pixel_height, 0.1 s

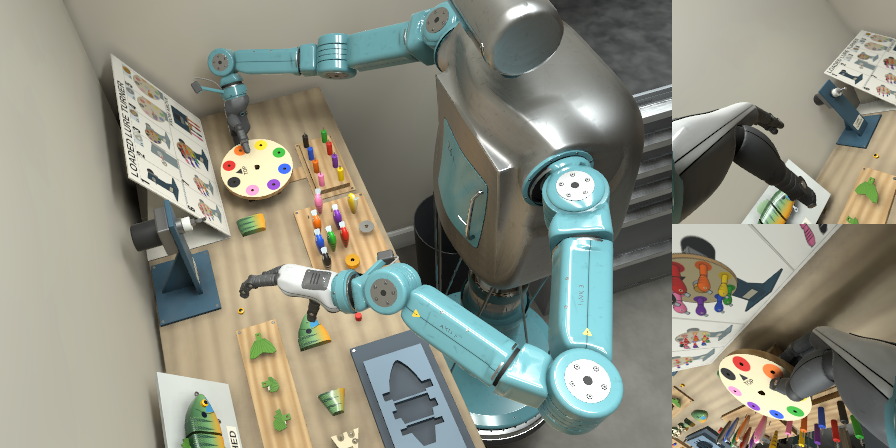R -300 1116 1127, 34 18 -92, -8 98 16, 6, tips 15 35 124, 24 56 124, 6 56 124. L -161 918 575, -50 86 10, 83 51 -20, 96, tips 15 12 123, 21 -106 124, 4 -106 125. Base. Camera 1182, -6 78 62, 100 8 0

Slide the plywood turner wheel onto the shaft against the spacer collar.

R246148081495500511494t503527487i498489494m499489495 L280301264
